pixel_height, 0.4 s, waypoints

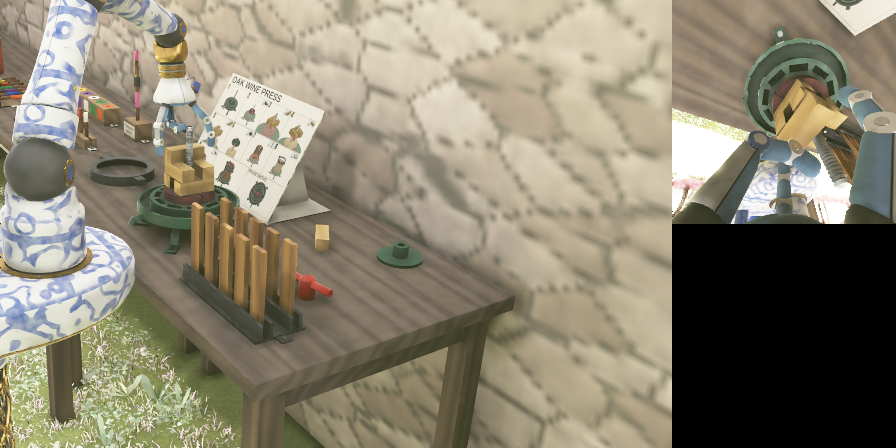R -316 570 1772, 10 99 -11, 61 -15 -78, 100, tips 0 28 101, 63 36 146, -63 37 147. Base. Camera 764, 3 39 92, 100 -8 0

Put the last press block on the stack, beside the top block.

R204132226499478501499t500499498i500500500m500500500 B500501500
